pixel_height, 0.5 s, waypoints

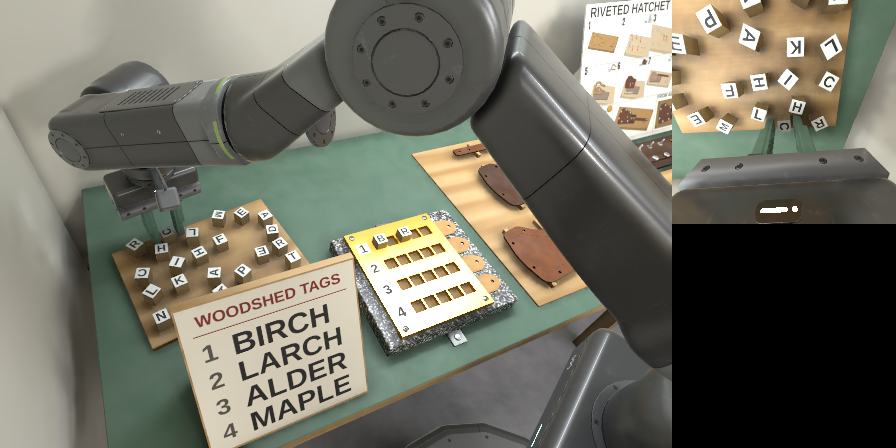R -205 522 439, 0 100 0, -80 -1 -59, 26. Base. Camera 554, 8 74 67, 99 -10 0

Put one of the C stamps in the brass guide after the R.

R166230032500500500474
